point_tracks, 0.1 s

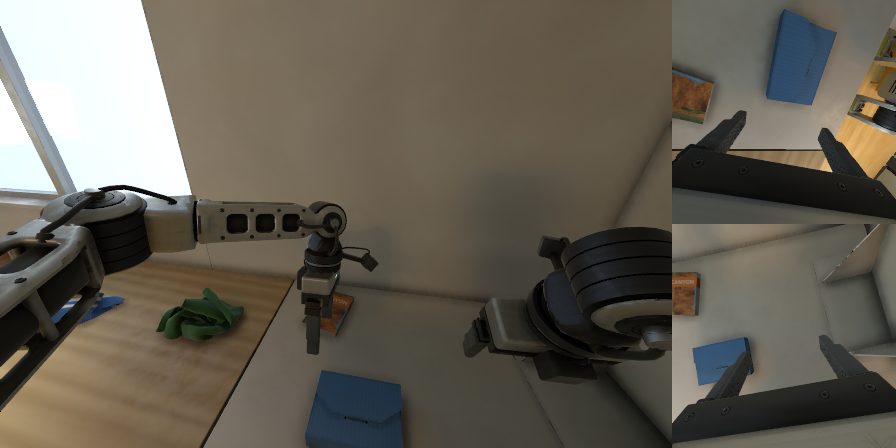R 239 175 322, 15 65 75, 98 1 -21, 94. L -29 197 452, -5 98 17, -17 16 -97, 100. Base. Camera 533, 0 -91 -41
0: (559.8, 321.8, 0.232)
1: (465.0, 346.3, 0.334)
2: (559.6, 356.4, 0.311)
10: (322.3, 266.3, 0.432)
11: (311.4, 347.2, 0.393)
12: (326.5, 310.0, 0.510)
base: (0.000, 0.000, 0.000)

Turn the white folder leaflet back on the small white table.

0: (608.3, 286.1, 0.234)
1: (504.3, 329.7, 0.329)
2: (604.7, 336.6, 0.304)
10: (322.3, 266.4, 0.432)
11: (311.3, 347.3, 0.394)
12: (326.5, 310.1, 0.511)
